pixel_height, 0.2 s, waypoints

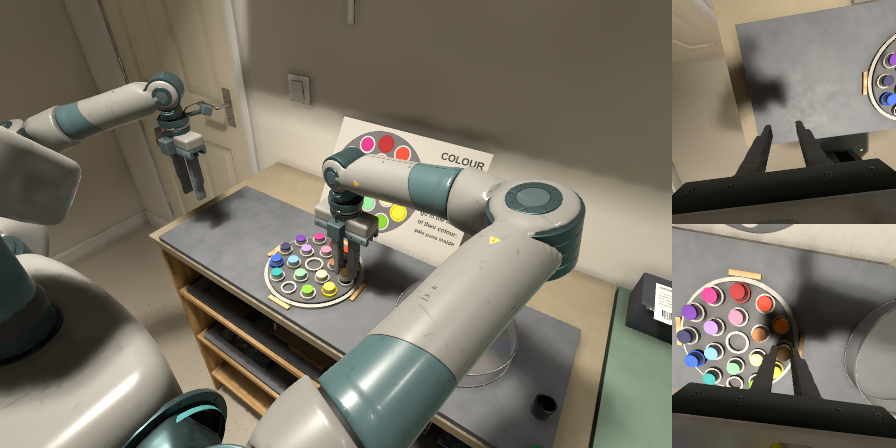R 14 596 607, 0 100 0, 81 0 -59, 25. L -377 517 827, 0 100 0, 81 0 -58, 44. Base. Camera 664, -1 61 80, 100 1 0

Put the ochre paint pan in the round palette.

R345274056500500500475 L193190146 B500500500
